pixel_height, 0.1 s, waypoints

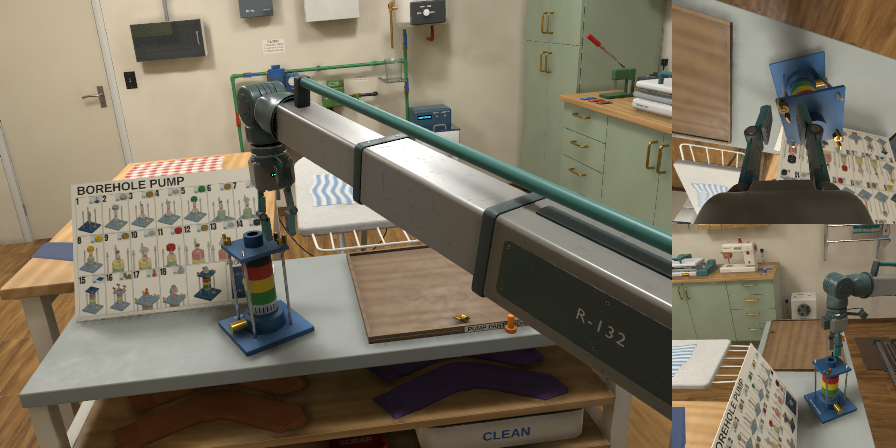R -134 366 990, 1 100 0, -93 0 -37, 31. Camera 581, -3 35 94, 100 8 0

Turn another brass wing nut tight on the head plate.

R278227215500535500477
